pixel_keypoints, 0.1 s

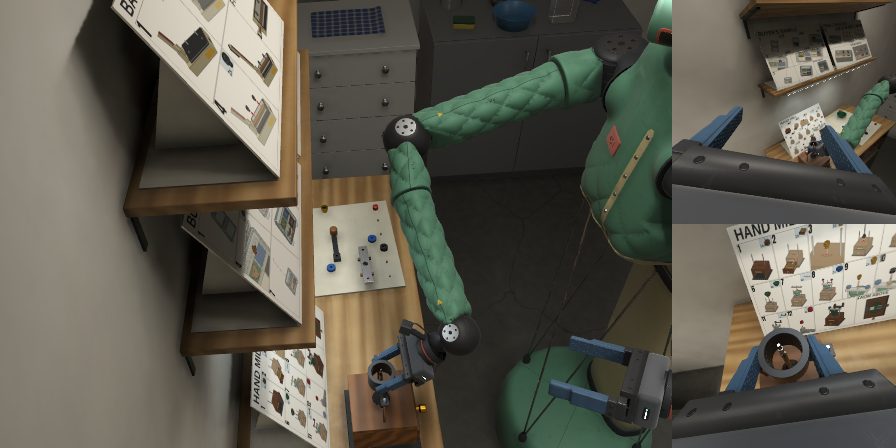R 99 335 1460, -76 49 42, -8 -71 69, 62. L 326 198 917, -86 -19 47, 51 -35 79, 110. Base. Camera 1495, -5 -70 -72

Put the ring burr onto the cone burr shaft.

R587691503545746505541704500 L823750500740676500719747500 B500500500
